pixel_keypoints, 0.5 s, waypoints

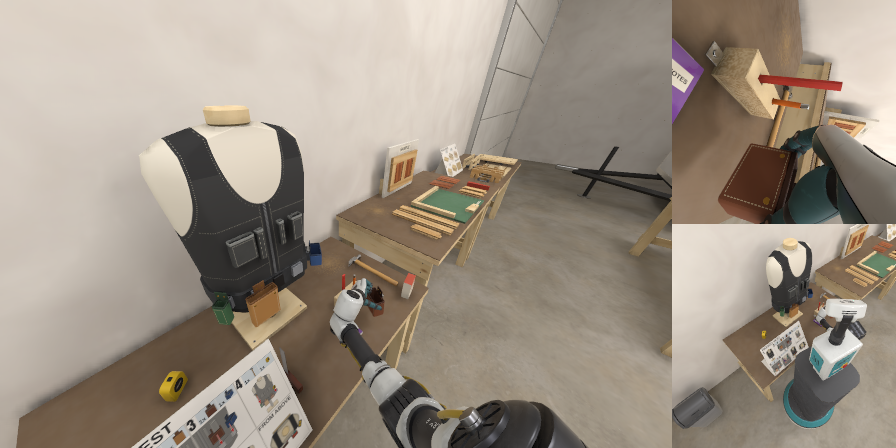R 142 290 876, 75 41 52, -33 -45 83, 80, tips 15 -2 126, 24 94 126, 6 94 126, -10 42 56, -22 42 51. Base. Head -35 30. Camera 816, 0 -86 -51

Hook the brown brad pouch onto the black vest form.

R512597502539620511529598495t500524502i499487501m500484498r500500500l501498501 B529506471 E499500
